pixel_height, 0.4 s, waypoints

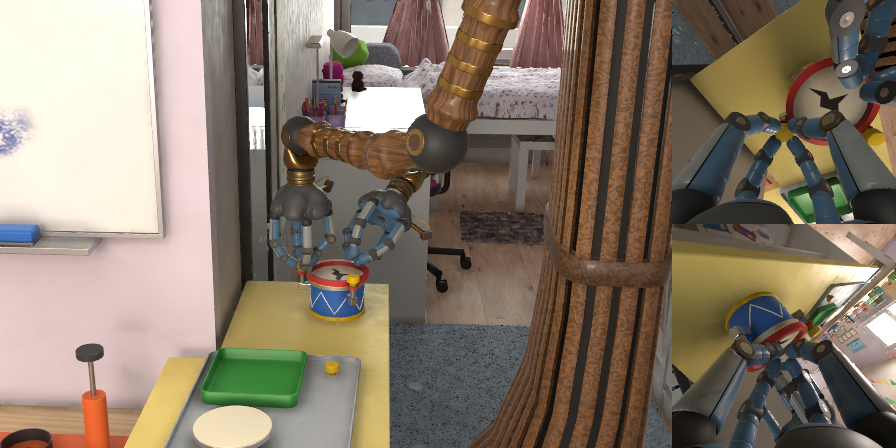R 51 709 1866, -50 56 -66, -34 -83 -44, 12, tips 0 -16 179, 16 0 178, 0 15 179, -16 0 178. L -73 714 1845, 0 100 1, 97 0 23, 20, tips 0 20 177, 20 0 176, 0 -19 176, -19 0 176. Camera 829, 0 32 95, 100 0 0

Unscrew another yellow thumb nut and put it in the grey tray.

R357254119500500500506t500494503i500500500m500500500r500500500 L301259115500411500485t500487492i481499489m499518490r517502490
